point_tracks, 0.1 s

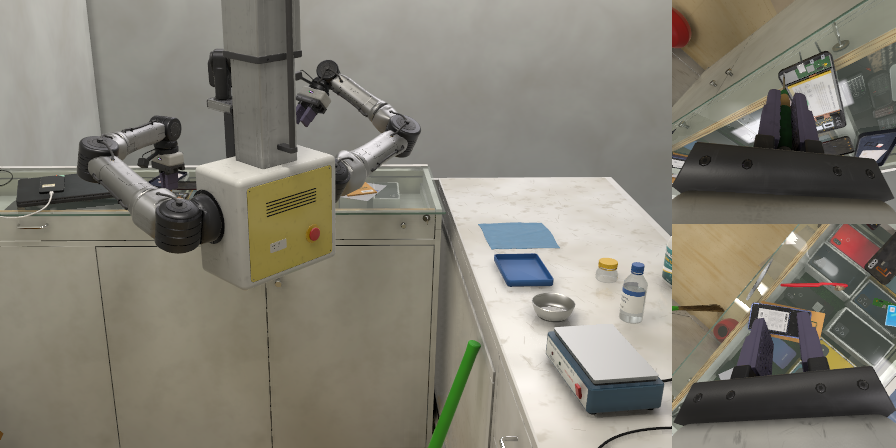R -109 -326 2544, -51 84 -20, -74 -31 59, 28. L -499 -118 2450, 1 93 36, -74 -24 63, 11. Base. Camera 866, -1 -93 -36
0: (319.6, 87.3, 2.568)
1: (305.5, 120.2, 2.530)
2: (294.4, 116.6, 2.558)
10: (165.4, 145.0, 2.406)
11: (165.5, 182.6, 2.459)
12: (171.9, 184.8, 2.440)
base: (0.000, 0.000, 0.000)

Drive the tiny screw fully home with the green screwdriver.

10: (165.5, 145.0, 2.406)
11: (166.7, 183.0, 2.456)
12: (170.8, 184.4, 2.443)
